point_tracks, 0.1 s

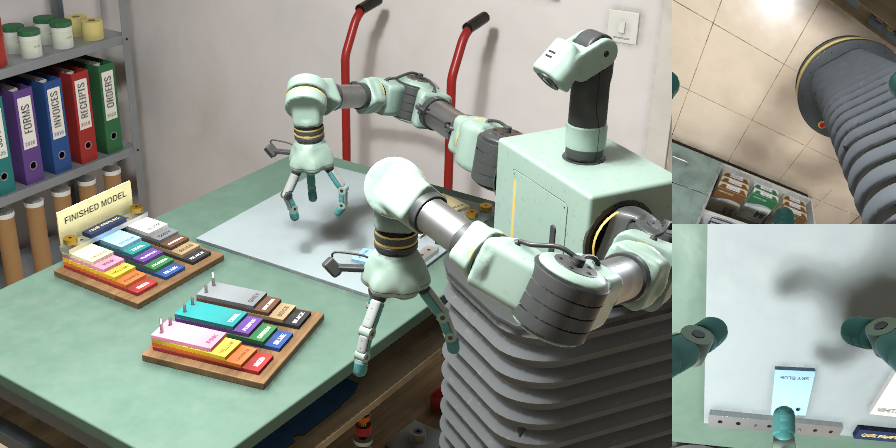R -42 -36 2138, 6 89 46, 80 -32 51, 85, tips 0 -51 146, 44 25 147, -44 25 146. L 84 167 1491, 1 90 43, -38 -39 84, 142, tips 0 82 147, 71 -41 147, -71 -41 147. Base. Camera 1840, -1 -90 -43
0: (309.9, 151.4, 2.083)
1: (293.2, 213.5, 2.111)
2: (334.7, 197.4, 2.165)
3: (0.000, -0.051, 0.146)
4: (0.044, 0.025, 0.147)
5: (-0.044, 0.025, 0.146)
10: (394.8, 265.8, 1.439)
11: (370.9, 314.0, 1.559)
12: (419.2, 369.4, 1.422)
13: (0.000, 0.082, 0.147)
14: (0.071, -0.041, 0.147)
15: (-0.071, -0.041, 0.147)
base: (0.000, 0.000, 0.000)

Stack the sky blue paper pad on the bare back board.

0: (324.4, 144.6, 2.118)
1: (315.4, 208.3, 2.133)
2: (338.6, 186.9, 2.215)
3: (0.000, -0.050, 0.146)
4: (0.044, 0.026, 0.147)
10: (394.8, 265.8, 1.439)
11: (371.0, 313.9, 1.559)
12: (419.3, 369.3, 1.422)
